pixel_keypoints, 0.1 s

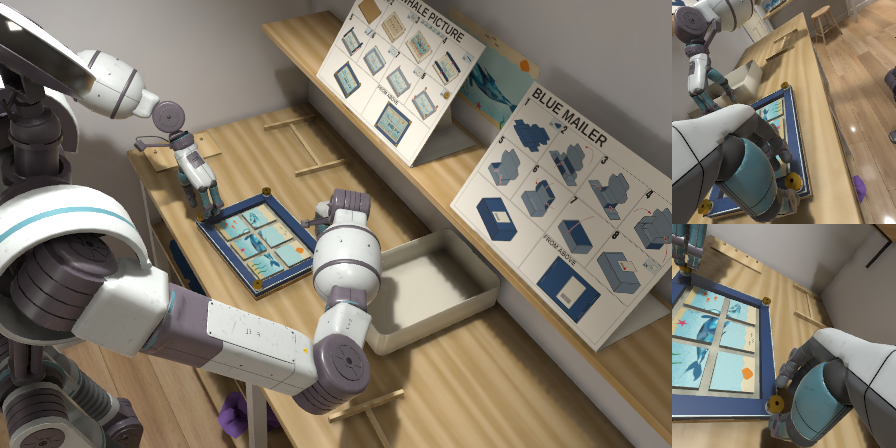R -24 50 1795, -5 73 68, -18 -68 71, 36, tips 21 30 153, 33 86 155, 9 87 155. L -360 -46 1869, -5 73 68, -77 -46 44, 36, tips 21 -30 153, 33 -87 154, 9 -86 154. Base. Camera 1342, 5 -73 -68

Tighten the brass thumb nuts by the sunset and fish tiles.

R491481505493542507486523503t500501500i500499500m500498500 L362426505359473503372484506t499500500i500500500m500501500 B500500500
